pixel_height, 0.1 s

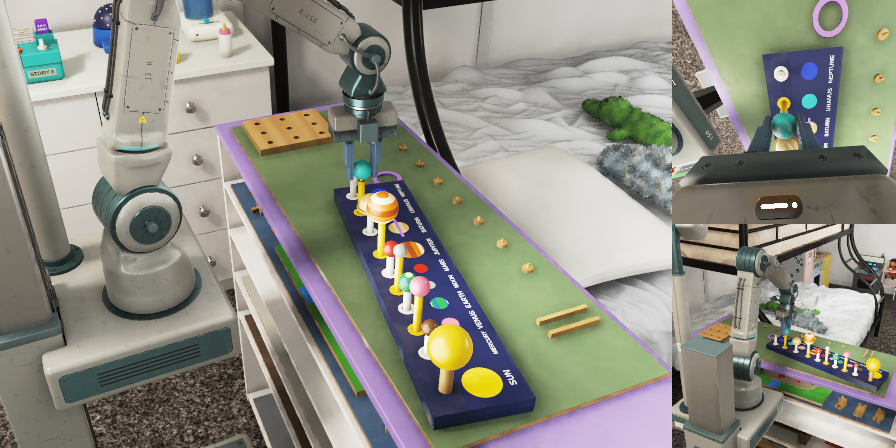R 40 631 1115, -1 100 0, 97 0 22, 33. Base. Camera 754, -1 56 83, 100 1 0

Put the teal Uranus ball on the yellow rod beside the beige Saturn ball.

R361171121500500500468 B500500500
